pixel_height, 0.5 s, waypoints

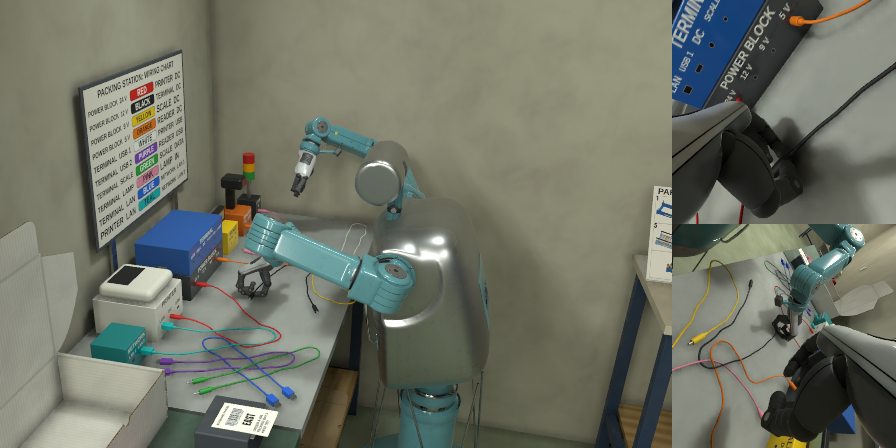R -89 777 2026, -25 97 5, -20 0 -98, 12, tips 18 28 106, 17 66 108, 6 43 74. L -200 977 1712, -3 98 -17, 98 0 -20, 0, tips 18 -35 105, 19 -57 107, 6 -43 71. Base. Camera 974, 2 40 92, 100 -4 0

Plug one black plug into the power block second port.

R297194197t500500500i500500500m500500500 L251289024500500500499t500494497i501507497m500500495
